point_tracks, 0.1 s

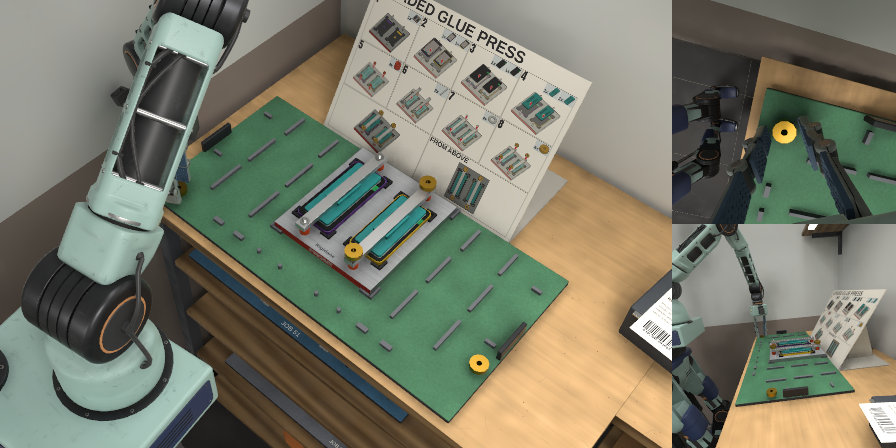R -275 -72 1460, -2 62 78, 20 -76 61, 39. Base. Camera 1137, 1 -62 -78
0: (166.6, 132.8, 1.366)
1: (170.9, 194.4, 1.442)
2: (181.6, 169.3, 1.478)
base: (0.000, 0.000, 0.000)

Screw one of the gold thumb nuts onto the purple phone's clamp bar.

0: (166.0, 132.6, 1.366)
1: (172.6, 190.2, 1.448)
2: (179.9, 173.1, 1.472)
